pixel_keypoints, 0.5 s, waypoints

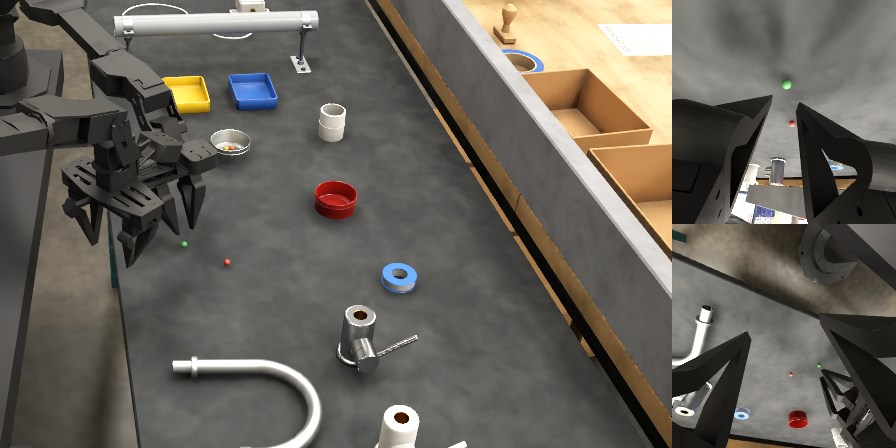R -298 31 1309, -9 78 61, -79 -43 43, 66. L -233 2 1504, 18 92 34, 74 -35 57, 24. Camera 977, 9 -79 -61

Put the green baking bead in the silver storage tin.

R274424500300553501258513499 L330399503360501503337516503
